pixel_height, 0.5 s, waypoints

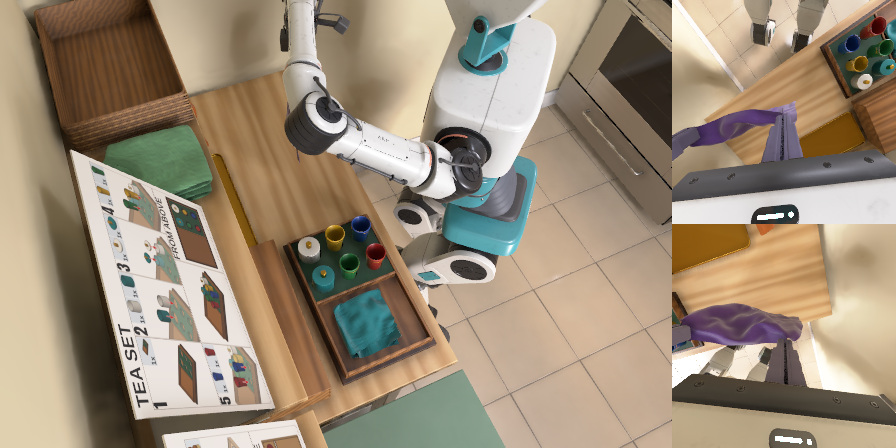R -46 929 1064, 0 100 1, 2 -1 100, 2. L -50 927 886, 0 100 0, -2 0 -100, 2. Base. Camera 1230, 2 87 49, 100 -3 0

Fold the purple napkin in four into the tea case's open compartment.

R307034301500501500498 L303087303500501501498 B500500500
